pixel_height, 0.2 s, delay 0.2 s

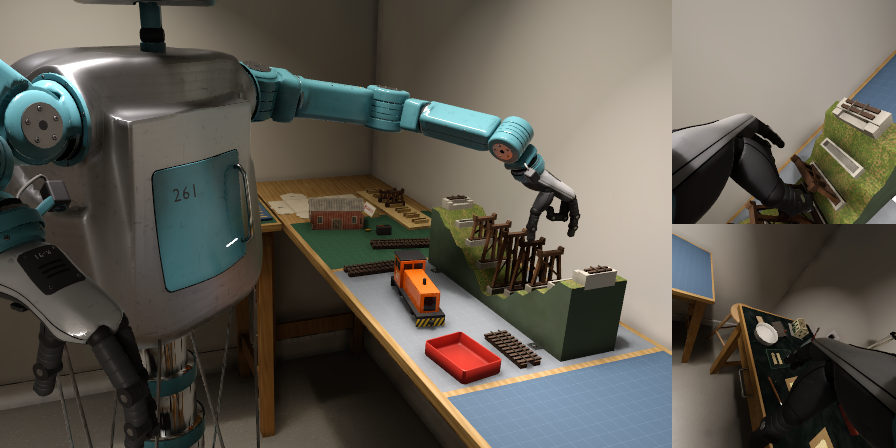R -195 301 420, 0 100 0, 88 0 -48, 96, tips 15 -12 123, 21 106 124, 4 106 125. L 448 402 1158, 2 100 0, -96 2 -26, 52, tips 15 0 125, 15 -92 126, 6 -43 71. Base. Camera 608, 1 32 95, 100 -2 0

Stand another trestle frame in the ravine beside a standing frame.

R090402307 L543214242500537501499t500500500i500500500m500500503 B500500500
